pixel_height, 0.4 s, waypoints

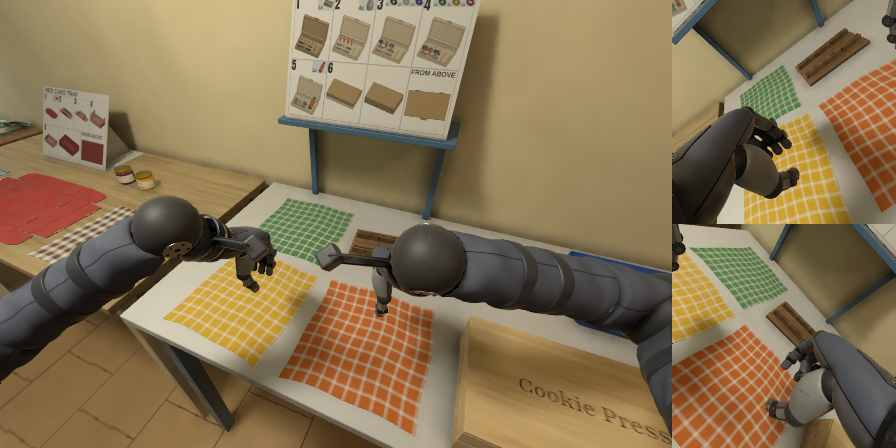R 74 406 316, -5 100 0, 6 0 100, 27, tips 15 18 124, 15 76 125, 6 44 75, -10 40 66, -22 39 59. L -139 406 358, 5 100 -1, -32 1 -95, 26, tips 15 -26 124, 21 -67 125, 4 -67 125, -13 -67 122, -28 -69 109. Base. Head 1 38. Camera 574, 0 62 79, 100 0 0

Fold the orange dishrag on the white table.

R377294168500500500499t500500500i500498500m501500501r500500500l500500500 L259276167500500500501t500501500i500500500m500500500r500501500l500500500 B500500409
